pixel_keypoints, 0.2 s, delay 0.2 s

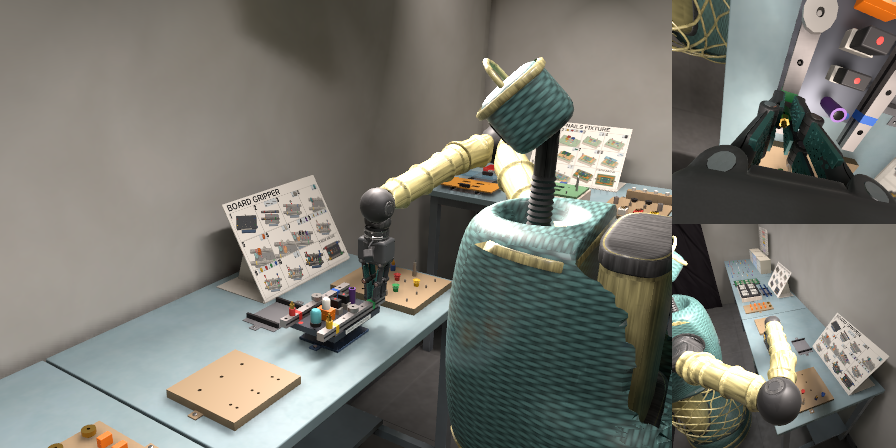R 101 173 1674, 0 95 32, -81 -19 55, 11. Base. Camera 783, 0 -95 -32

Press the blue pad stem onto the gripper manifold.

R539533500545602497530595502 B500500500
